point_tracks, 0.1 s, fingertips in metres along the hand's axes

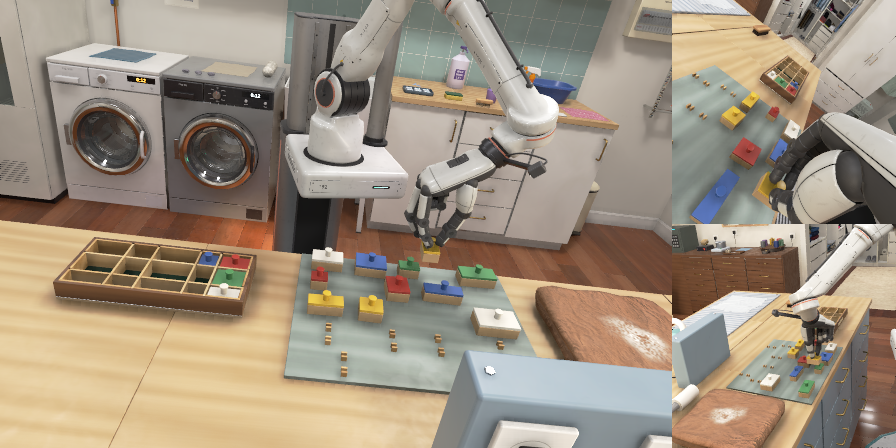R 203 28 973, -12 87 47, -99 -10 -6, 5, tips 22 53 175, 33 78 177, 9 80 177, -14 58 84, -30 58 76. Base. Camera 579, 12 -87 -48
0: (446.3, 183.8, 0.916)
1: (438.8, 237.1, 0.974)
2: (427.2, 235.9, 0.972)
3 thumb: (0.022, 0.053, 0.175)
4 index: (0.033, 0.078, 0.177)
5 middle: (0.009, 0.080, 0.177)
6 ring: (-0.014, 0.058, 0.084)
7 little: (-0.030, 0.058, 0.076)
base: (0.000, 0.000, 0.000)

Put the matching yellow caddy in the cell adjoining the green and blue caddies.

0: (422.5, 181.6, 0.902)
1: (414.8, 235.7, 0.959)
2: (405.2, 234.7, 0.958)
3 thumb: (0.023, 0.067, 0.171)
4 index: (0.031, 0.070, 0.175)
5 middle: (0.009, 0.073, 0.174)
6 ring: (-0.015, 0.059, 0.081)
7 little: (-0.030, 0.058, 0.074)
